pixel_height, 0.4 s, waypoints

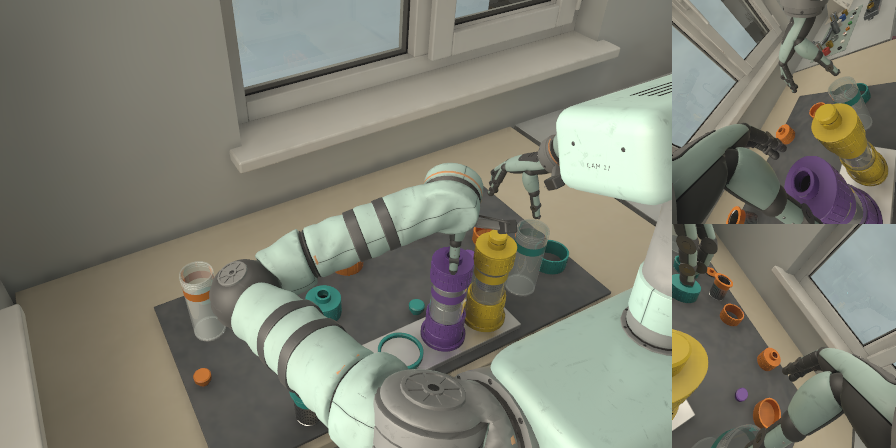R 297 672 840, 0 100 0, -65 0 76, 81, tips 13 -8 104, 18 85 105, 4 86 106. L 165 654 707, 7 100 1, -6 1 -100, 78, tips 12 8 104, 18 -83 106, 3 -83 105. Base. Camera 886, -2 65 76, 100 3 0

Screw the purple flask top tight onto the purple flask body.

R483212279500455500500t500500501i500501500m500500500 L423258208498491445498t500497501i500499500m500499500 B500500500
